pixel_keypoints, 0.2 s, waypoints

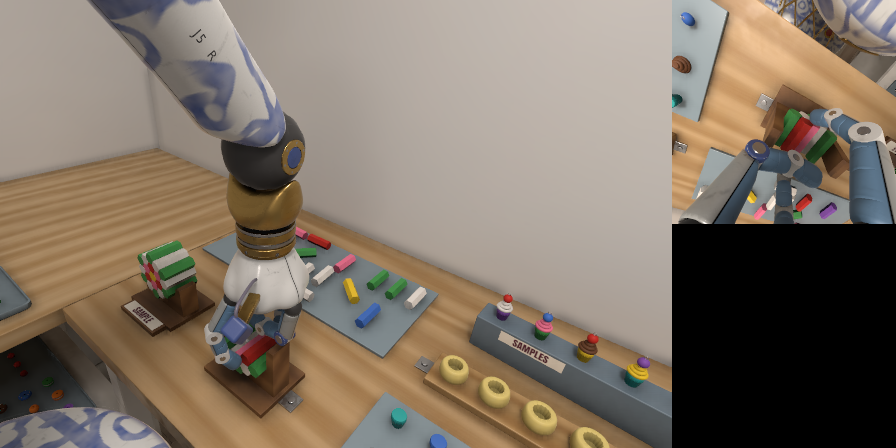R -81 152 470, -6 88 48, -78 -34 52, 58, tips 0 29 103, 36 21 147, -35 20 146. Base. Camera 1252, 7 -87 -48

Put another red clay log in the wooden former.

R431545483455694487413649483t500500500i500500500m500500500 B500500500
